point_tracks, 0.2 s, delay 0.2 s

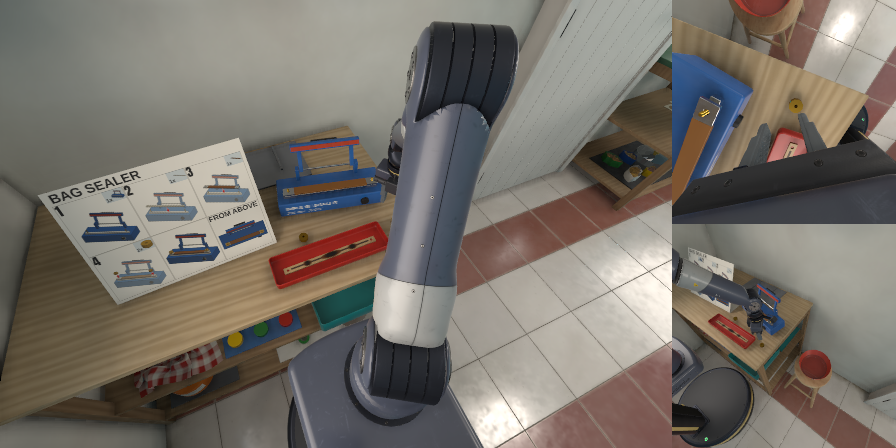R 158 -64 830, 0 58 82, 86 42 -29, 42. Base. Head -22 54. Camera 724, 0 -58 -81
0: (399.1, 169.3, 0.731)
1: (381.3, 196.0, 0.838)
2: (401.6, 204.7, 0.821)
base: (0.000, 0.000, 0.000)
head: (-0.379, 0.949)

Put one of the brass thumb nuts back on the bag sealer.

0: (404.6, 181.9, 0.750)
1: (386.2, 207.6, 0.854)
2: (407.1, 214.0, 0.841)
